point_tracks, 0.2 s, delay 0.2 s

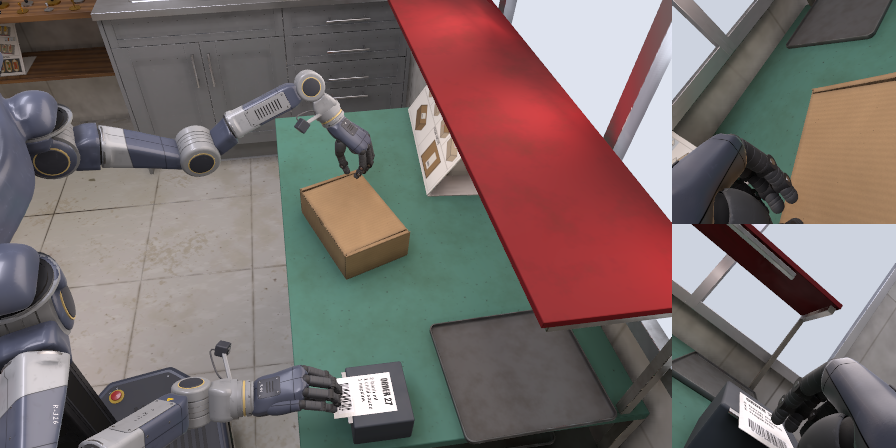R -16 306 945, 75 40 53, 65 -58 -48, 22, tips 15 28 124, 21 64 126, 4 65 125, -13 65 122, -27 68 110. L 41 -132 1299, 2 70 72, -92 -28 29, 12, tips 15 -33 124, 21 -61 125, 4 -60 125, -13 -61 122, -28 -63 109. Base. Camera 982, -1 -70 -72
0: (272.5, 376.0, 0.882)
1: (318.9, 396.8, 0.955)
2: (333.7, 387.0, 0.935)
3: (0.015, 0.028, 0.124)
4: (0.021, 0.064, 0.126)
5: (0.004, 0.065, 0.125)
6: (-0.013, 0.065, 0.122)
7: (-0.027, 0.068, 0.110)
10: (351.5, 130.4, 1.213)
11: (345.4, 168.5, 1.304)
12: (357.3, 171.6, 1.295)
13: (0.015, -0.033, 0.124)
14: (0.021, -0.061, 0.125)
15: (0.004, -0.060, 0.125)
16: (-0.013, -0.061, 0.122)
17: (-0.028, -0.063, 0.109)
base: (0.000, 0.000, 0.000)

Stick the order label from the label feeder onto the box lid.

0: (282.1, 378.0, 0.890)
1: (329.7, 397.0, 0.961)
2: (339.8, 390.4, 0.947)
3: (0.015, 0.034, 0.124)
4: (0.021, 0.054, 0.126)
5: (0.004, 0.057, 0.125)
6: (-0.013, 0.058, 0.122)
7: (-0.027, 0.059, 0.110)
10: (351.1, 130.3, 1.213)
11: (345.1, 168.4, 1.304)
12: (356.9, 171.6, 1.294)
14: (0.021, -0.060, 0.125)
16: (-0.013, -0.061, 0.121)
